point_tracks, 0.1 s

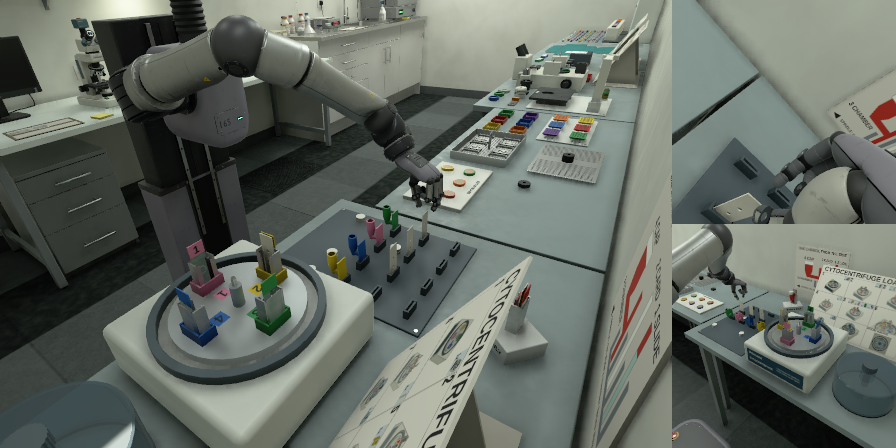R 188 -41 798, 11 87 48, 74 25 -63, 11, tips 12 23 104, 13 56 105, 5 37 62, -9 34 55. Base. Camera 489, -5 -85 -52
0: (425.4, 147.6, 0.740)
1: (418.8, 201.7, 0.808)
2: (432.0, 205.0, 0.788)
3: (0.012, 0.023, 0.104)
4: (0.013, 0.056, 0.105)
5: (0.005, 0.037, 0.062)
6: (-0.009, 0.034, 0.055)
base: (0.000, 0.000, 0.000)

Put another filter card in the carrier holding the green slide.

0: (425.7, 148.2, 0.741)
1: (419.3, 202.3, 0.808)
2: (432.6, 205.6, 0.788)
5: (0.005, 0.036, 0.062)
